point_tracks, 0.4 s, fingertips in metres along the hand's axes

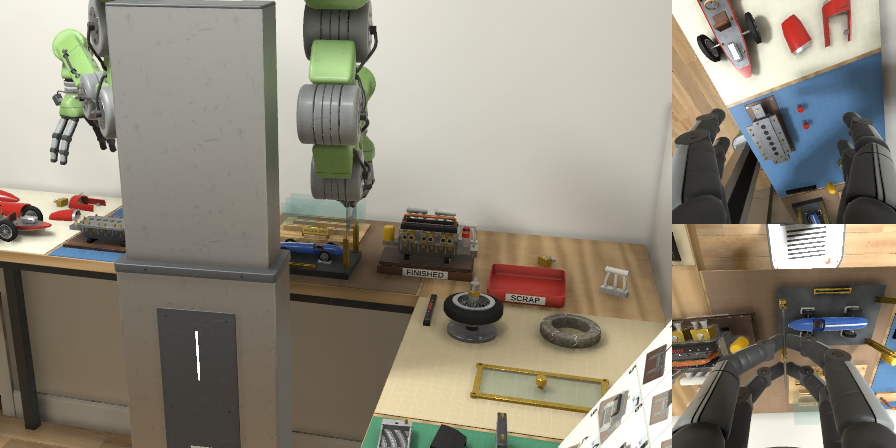R 36 -55 1860, -2 94 34, -97 -10 22, 0, tips 18 -5 145, 18 7 146, -18 7 146, -18 -5 146. L -622 -178 2058, 0 94 33, 59 -27 76, 126, tips 18 74 147, 18 -74 147, -18 -74 147, -18 74 147. Base. Camera 733, 0 -94 -34
0: (352.4, 145.9, 1.818)
1: (355.4, 198.6, 1.857)
2: (346.7, 197.7, 1.862)
3 thumb: (0.018, -0.005, 0.145)
4 index: (0.018, 0.007, 0.146)
5 middle: (-0.018, 0.007, 0.146)
6 ring: (-0.018, -0.005, 0.146)
10: (78.0, 102.9, 2.018)
11: (106.6, 145.1, 2.113)
12: (58.2, 157.3, 2.002)
13 thumb: (0.018, 0.074, 0.147)
14 index: (0.018, -0.074, 0.147)
15 middle: (-0.018, -0.074, 0.147)
16 ring: (-0.018, 0.074, 0.147)
base: (0.000, 0.000, 0.000)

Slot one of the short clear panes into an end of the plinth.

0: (352.5, 150.6, 1.822)
1: (355.3, 203.1, 1.860)
2: (346.6, 202.2, 1.865)
3 thumb: (0.018, 0.019, 0.130)
4 index: (0.018, -0.029, 0.120)
5 middle: (-0.018, -0.029, 0.120)
6 ring: (-0.018, 0.031, 0.120)
10: (78.0, 103.0, 2.018)
11: (106.6, 145.2, 2.114)
12: (58.1, 157.3, 2.002)
